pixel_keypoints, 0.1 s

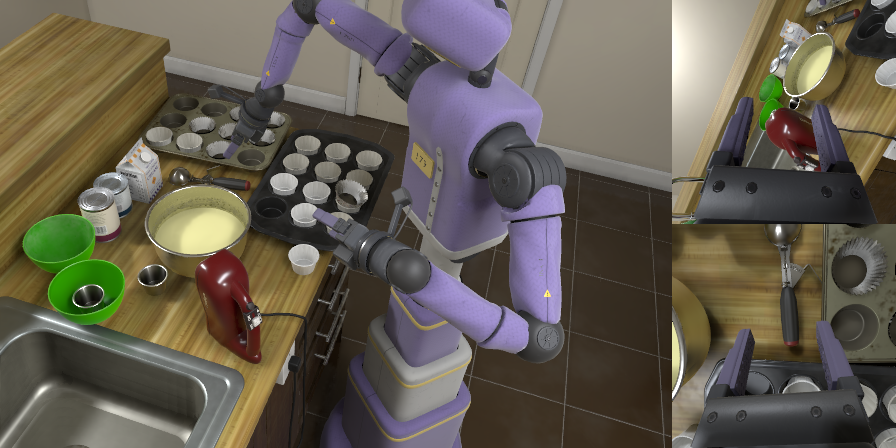R -238 -182 1463, -55 54 64, 16 -68 71, 54. L -11 2 1053, -67 -38 64, 44 49 75, 51. Camera 1042, 6 -71 -70

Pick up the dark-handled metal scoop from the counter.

R421341510393405510402377509 L542558514
